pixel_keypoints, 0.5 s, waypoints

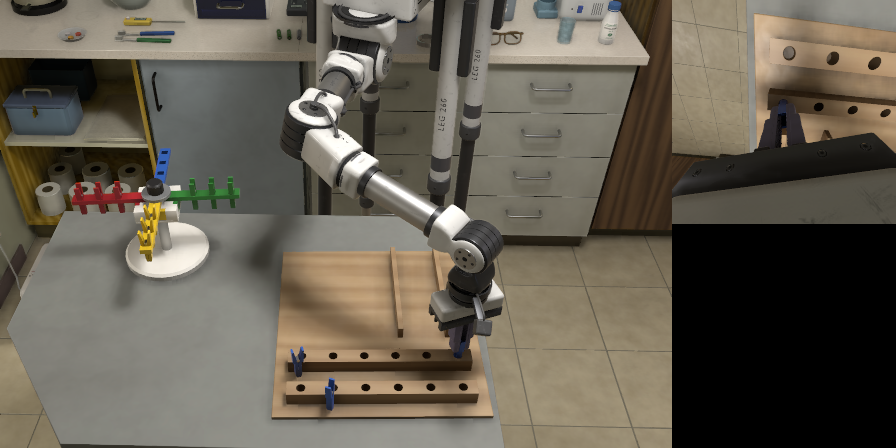R 213 204 1249, 0 76 65, -94 22 -26, 8. Base. Camera 1030, 0 -76 -64

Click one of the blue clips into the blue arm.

R619530459617606462605613461 B500500500
